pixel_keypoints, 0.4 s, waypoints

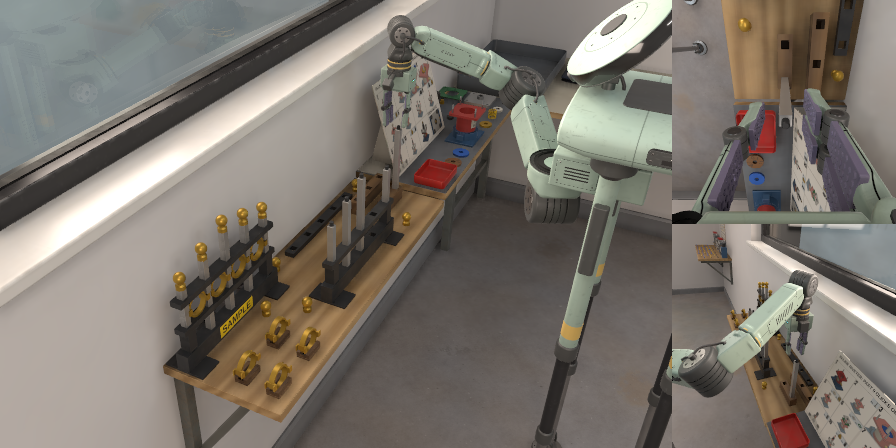R 167 -291 1959, 0 84 54, -89 -25 39, 36. Base. Camera 1096, 0 -84 -55

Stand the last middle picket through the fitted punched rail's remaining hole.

R564277510571340510553334510
